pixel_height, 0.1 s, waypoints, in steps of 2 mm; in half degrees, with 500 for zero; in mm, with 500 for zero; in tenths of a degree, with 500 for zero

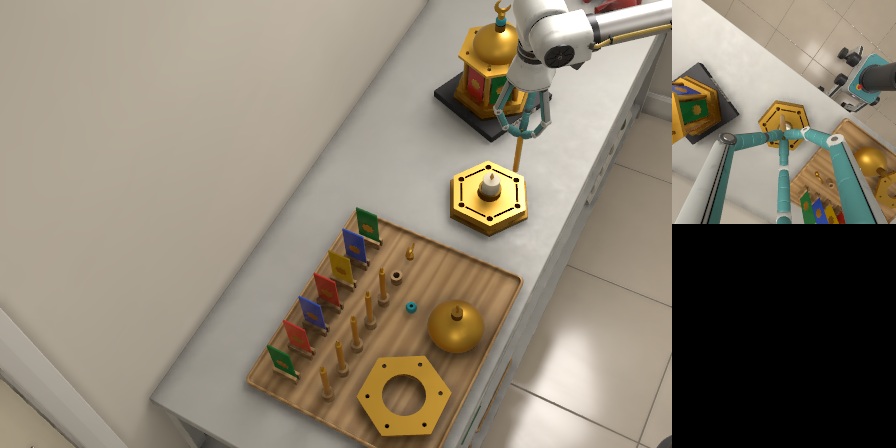R 257 1211 1000, 0 100 -1, -41 -1 -91, 1, tips 0 -7 199, 6 3 199, -6 3 199. Base. Camera 2274, -7 83 55, 100 8 0

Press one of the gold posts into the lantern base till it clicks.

R524130522500500500501t500511496i487491494m513493494 B500501500
